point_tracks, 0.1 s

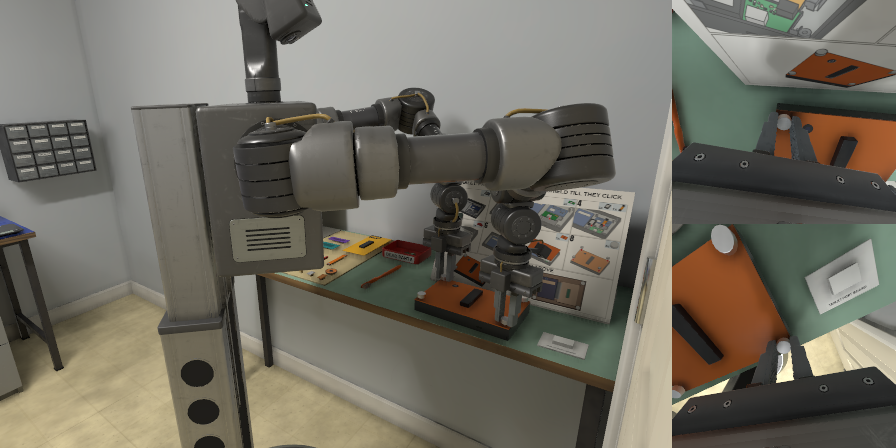R 353 194 851, 4 95 30, 60 22 -77, 18. L 282 131 1062, 4 95 30, 68 20 -71, 18. Base. Camera 1299, -4 -95 -30
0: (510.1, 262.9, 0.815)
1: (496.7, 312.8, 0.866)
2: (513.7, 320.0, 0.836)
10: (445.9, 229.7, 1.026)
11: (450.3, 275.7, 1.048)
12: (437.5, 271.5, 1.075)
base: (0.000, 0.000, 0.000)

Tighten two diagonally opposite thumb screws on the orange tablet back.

0: (510.4, 262.9, 0.816)
1: (502.8, 313.9, 0.861)
2: (507.7, 318.8, 0.842)
10: (446.0, 229.3, 1.025)
11: (445.7, 274.8, 1.052)
12: (442.1, 271.7, 1.071)
